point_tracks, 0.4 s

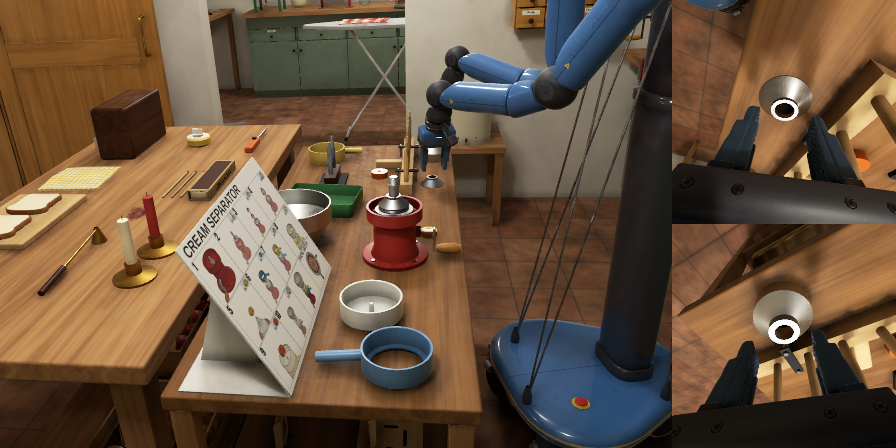R 323 -306 1938, -18 85 50, -39 41 -83, 55. L 280 -169 1750, 2 77 64, -99 10 -8, 49. Base. Camera 664, -6 -90 -42
0: (447.2, 90.5, 1.878)
1: (439.8, 123.3, 1.969)
2: (433.8, 129.9, 1.907)
10: (436.2, 127.6, 1.673)
11: (420.9, 165.0, 1.747)
12: (444.5, 162.8, 1.753)
base: (0.000, 0.000, 0.000)

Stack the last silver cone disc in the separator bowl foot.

0: (447.2, 90.4, 1.877)
1: (439.8, 123.3, 1.969)
2: (433.9, 129.9, 1.907)
10: (434.9, 137.5, 1.694)
11: (419.8, 174.0, 1.768)
12: (443.1, 171.9, 1.774)
